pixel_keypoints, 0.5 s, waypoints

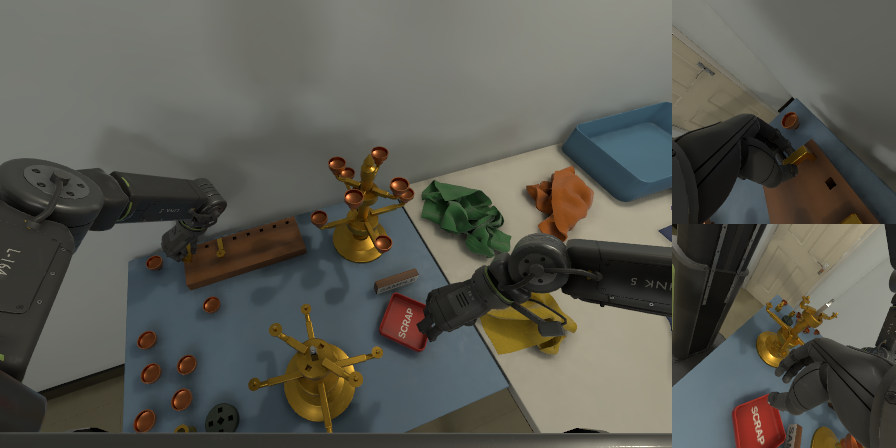R 181 182 543, 0 58 82, -97 21 -15, 20, tips 13 23 105, 20 56 105, 5 56 106, -8 34 55, -18 33 50. L -363 69 773, 0 58 82, 95 -26 18, 8, tips 12 -28 104, 20 -48 106, 5 -49 105, -8 -33 51, -18 -33 46. Base. Head 0 54. Camera 730, 0 -58 -81

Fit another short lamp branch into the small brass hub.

R627618500616650500592661499t500500500i500500500m500500500r500500500l500500500 L343496422368540431359542432t501489496i499506498m501504498r500500498l500500498 B500500500 E501500
